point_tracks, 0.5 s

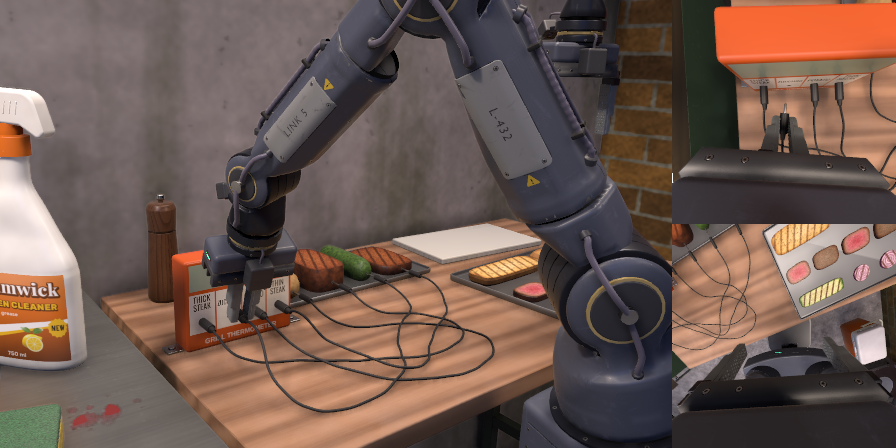R 351 -146 933, -2 97 25, 95 -6 30, 110. L -131 119 855, -21 80 56, 88 -10 47, 12. Camera 412, 2 -97 -25
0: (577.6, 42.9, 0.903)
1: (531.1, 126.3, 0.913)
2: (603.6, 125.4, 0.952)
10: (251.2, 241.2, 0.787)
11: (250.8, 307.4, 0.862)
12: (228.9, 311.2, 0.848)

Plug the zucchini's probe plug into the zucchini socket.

0: (577.6, 42.9, 0.903)
1: (530.9, 126.3, 0.913)
2: (603.4, 125.5, 0.952)
10: (255.9, 250.6, 0.821)
11: (246.7, 314.7, 0.891)
12: (234.0, 317.8, 0.879)
